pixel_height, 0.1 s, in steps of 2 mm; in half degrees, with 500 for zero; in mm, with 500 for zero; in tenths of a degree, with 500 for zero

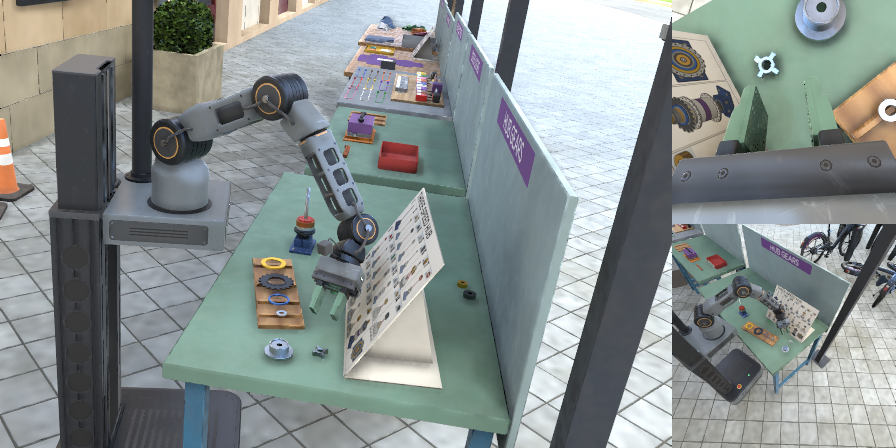R 55 696 1251, -30 69 -66, -92 -1 40, 36. Base. Camera 1617, 4 37 93, 99 -11 0

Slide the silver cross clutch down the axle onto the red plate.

R320324454500498499500
